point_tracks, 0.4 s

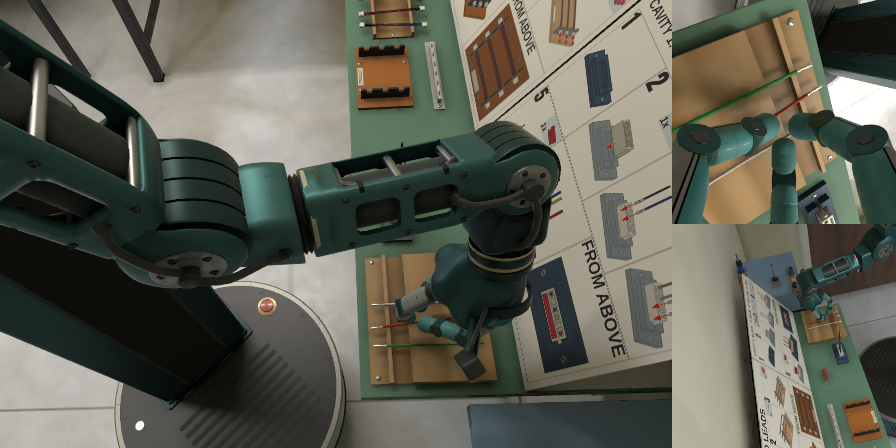R 102 109 591, -37 44 82, -62 -77 13, 9, tips 0 -13 153, 11 6 152, -11 6 153. Base. Camera 1409, -5 -47 -88
0: (480.6, 278.8, 0.493)
1: (427.2, 322.4, 0.589)
2: (411.7, 303.4, 0.593)
3: (0.000, -0.013, 0.153)
4: (0.011, 0.006, 0.152)
5: (-0.011, 0.006, 0.153)
base: (0.000, 0.000, 0.000)

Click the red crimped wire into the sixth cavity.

0: (494.4, 287.6, 0.510)
1: (419.7, 325.0, 0.596)
2: (407.7, 304.8, 0.597)
